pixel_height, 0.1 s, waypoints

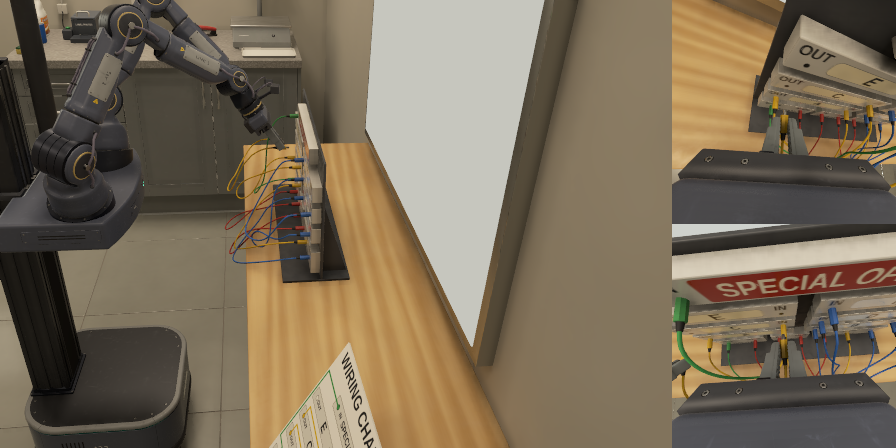R -134 691 1597, 57 82 7, 13 -1 -99, 11. L -170 750 1800, 60 78 -17, 13 -31 -94, 10. Base. Camera 950, 2 51 86, 100 -4 0

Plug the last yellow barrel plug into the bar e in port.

R281144257500499500489 L276136197500496499490 B500500500
